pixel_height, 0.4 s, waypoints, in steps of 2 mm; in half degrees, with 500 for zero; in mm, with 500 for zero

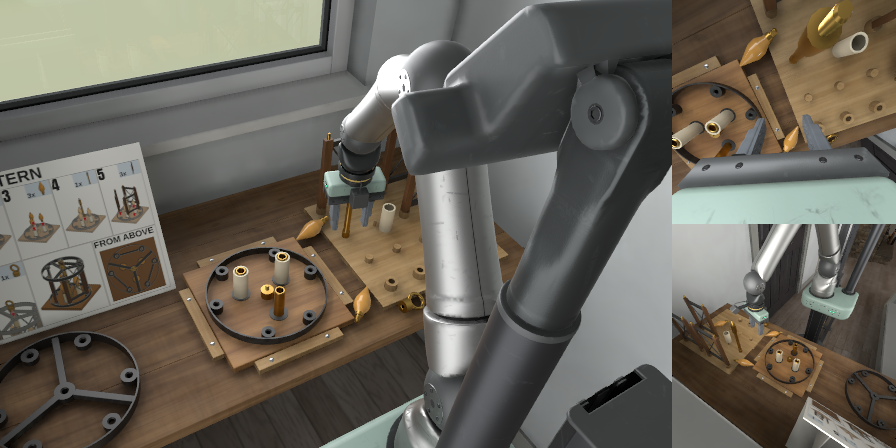R 105 816 916, 1 100 5, 97 -2 25, 52. Camera 1719, 6 67 74, 100 -10 0

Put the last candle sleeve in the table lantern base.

R384203454505527502500
